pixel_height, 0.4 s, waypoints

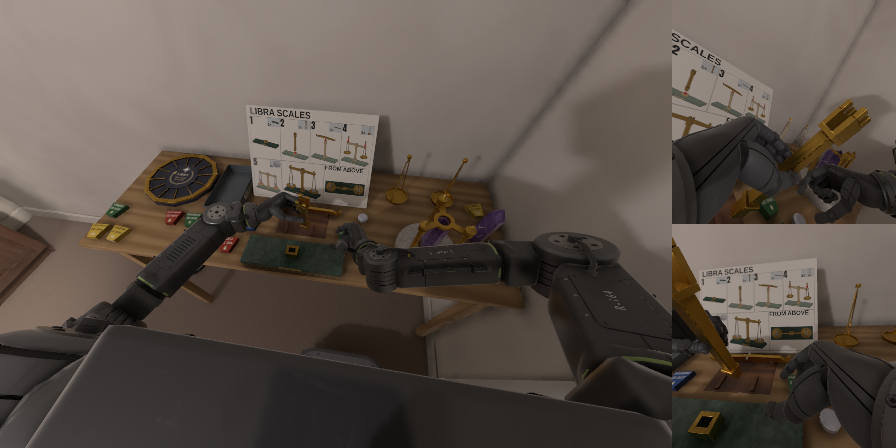R -1 524 310, -66 71 25, 35 0 94, 21, tips 13 16 104, 13 62 105, 5 37 62, -8 34 56, -18 33 50. L -84 463 347, 92 23 -32, -37 22 -90, 11, tips 11 -24 104, 18 -47 105, 4 -48 105, -10 -48 102, -23 -45 91. Base. Head 8 56. Camera 638, 0 83 56, 100 0 0

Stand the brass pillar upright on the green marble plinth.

R334238113500499500498t499501500i499500500m500500500r500500500l500500500 L283223167475480482489t503478492i499510496m500505498r500502499l500500500 B500500500 E499500
